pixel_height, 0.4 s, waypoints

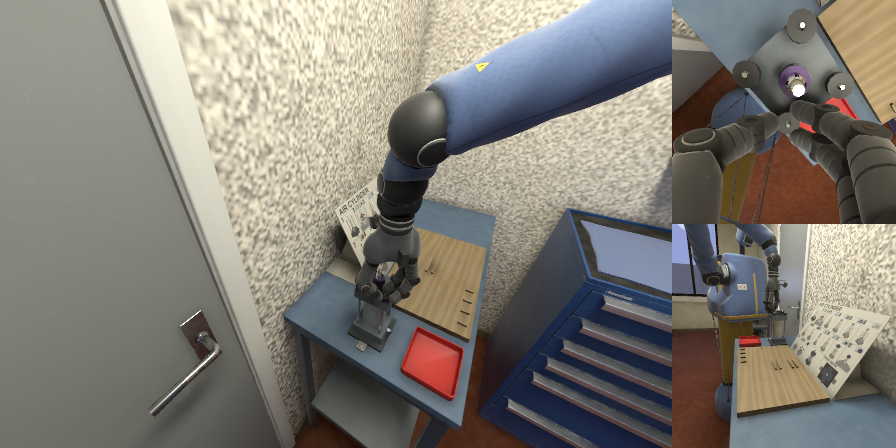R 106 422 359, 0 100 1, 96 0 27, 10, tips 0 -16 176, 15 15 177, -15 17 178. Base. Camera 619, 0 56 83, 100 0 0

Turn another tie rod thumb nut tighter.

R383292197500566501490t500532482i500478490m500470485 B500500500
